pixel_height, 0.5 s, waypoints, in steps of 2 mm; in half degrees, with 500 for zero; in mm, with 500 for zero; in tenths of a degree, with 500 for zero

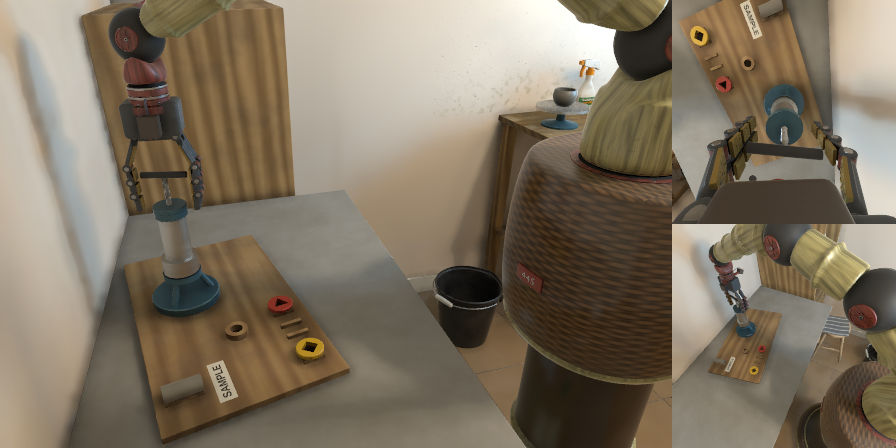R -309 362 807, 0 100 0, -99 0 -15, 87. Base. Camera 1441, -1 46 89, 100 2 0

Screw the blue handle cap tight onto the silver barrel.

R168199539500382501500
